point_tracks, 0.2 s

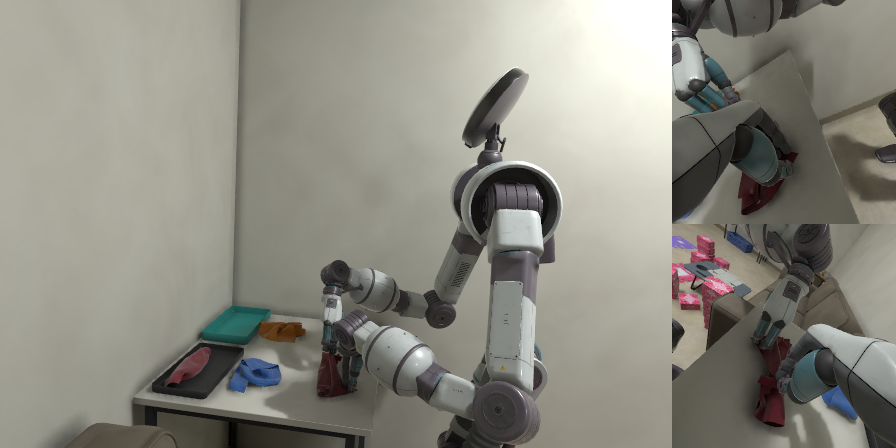R -14 410 1519, -6 99 13, -16 12 -98, 0, tips 21 54 151, 30 68 154, 6 64 153. L 47 489 1397, -6 99 15, 7 15 -99, 13, tips 21 -41 153, 30 -74 155, 6 -75 154. Base. Camera 704, 6 -99 -14
0: (333.0, 311.2, 1.504)
1: (331.3, 344.8, 1.529)
2: (330.3, 347.1, 1.510)
3: (0.021, 0.054, 0.151)
4: (0.030, 0.068, 0.154)
5: (0.006, 0.064, 0.153)
10: (352.8, 345.3, 1.379)
11: (350.8, 385.1, 1.381)
12: (349.8, 379.8, 1.413)
13: (0.021, -0.041, 0.153)
14: (0.030, -0.074, 0.155)
15: (0.006, -0.075, 0.154)
base: (0.000, 0.000, 0.000)

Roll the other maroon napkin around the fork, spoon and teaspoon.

0: (333.7, 311.9, 1.503)
1: (332.0, 345.4, 1.528)
2: (331.0, 347.8, 1.509)
3: (0.023, 0.065, 0.147)
4: (0.029, 0.057, 0.150)
5: (0.006, 0.063, 0.152)
10: (352.6, 346.3, 1.380)
11: (350.6, 386.1, 1.382)
12: (349.6, 380.8, 1.414)
14: (0.030, -0.075, 0.154)
15: (0.006, -0.074, 0.154)
